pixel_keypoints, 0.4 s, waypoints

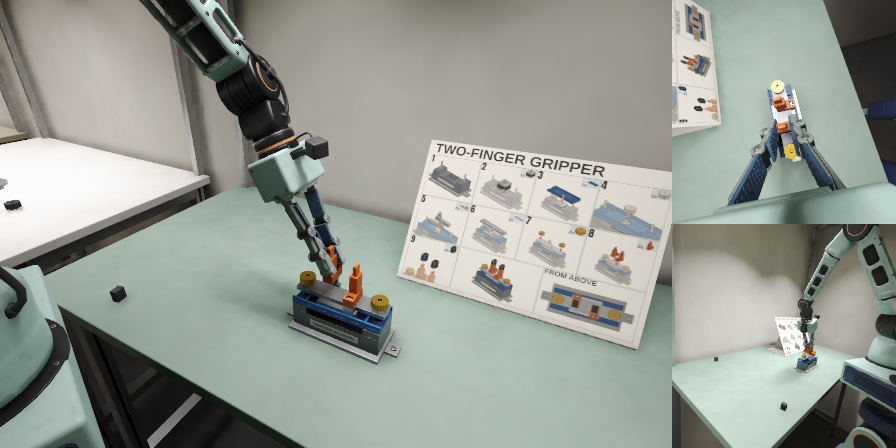R -11 54 568, 40 89 24, -45 42 -79, 19. Base. Camera 460, 1 -88 -47

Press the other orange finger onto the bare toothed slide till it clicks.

R460456508497550501487563515
